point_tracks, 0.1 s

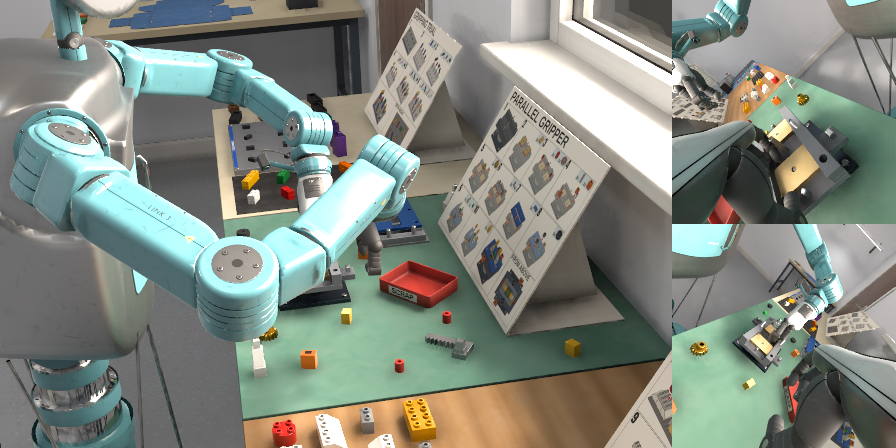R 47 61 1370, 6 90 42, -15 -41 90, 27, tips 16 18 107, 16 76 108, 7 44 74. L -37 54 1602, 7 91 41, -15 -40 91, 28, tips 15 -17 107, 17 -75 108, 7 -45 63. Base. Camera 773, -6 -90 -42
0: (362.4, 190.3, 1.319)
1: (369.4, 271.3, 1.348)
2: (363.5, 257.0, 1.391)
3: (0.016, 0.018, 0.107)
4: (0.016, 0.076, 0.108)
5: (0.007, 0.044, 0.074)
10: (308.7, 190.5, 1.553)
11: (312.3, 248.2, 1.624)
12: (315.8, 259.9, 1.580)
13: (0.015, -0.017, 0.107)
14: (0.017, -0.075, 0.108)
15: (0.007, -0.045, 0.063)
base: (0.000, 0.000, 0.000)

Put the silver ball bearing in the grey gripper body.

0: (362.4, 190.3, 1.319)
1: (369.4, 271.2, 1.349)
2: (363.5, 257.0, 1.391)
3: (0.016, 0.017, 0.107)
10: (308.5, 187.8, 1.551)
11: (312.1, 245.6, 1.622)
12: (315.6, 257.3, 1.578)
13: (0.016, -0.017, 0.107)
14: (0.017, -0.076, 0.108)
15: (0.007, -0.043, 0.070)
